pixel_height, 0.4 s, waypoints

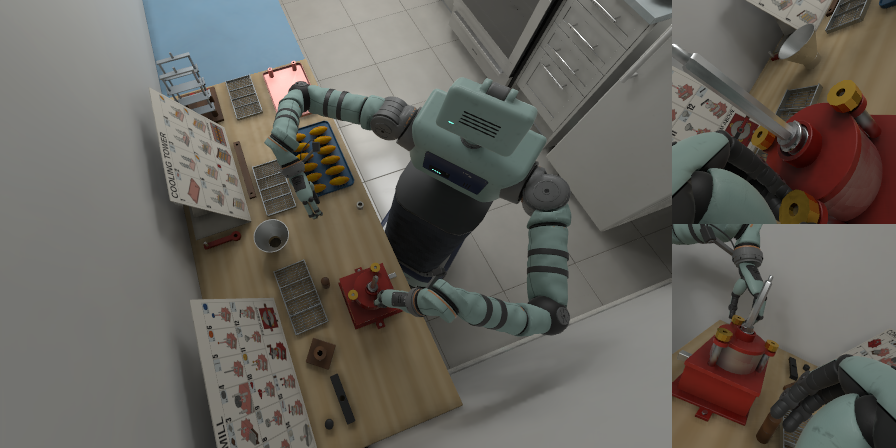R -76 867 416, 37 91 -19, 10 -25 -96, 32, tips 12 17 104, 18 62 105, 3 62 105. L 116 906 154, 0 100 0, 99 0 -15, 19, tips 17 -22 104, 13 -57 105, 2 -50 104. Base. Camera 1047, -3 92 39, 100 3 0

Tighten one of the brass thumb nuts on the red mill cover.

R317206181500500500501t499500500m500500500 L389301141500424499516t497507500i502495500m500486501 B500500500
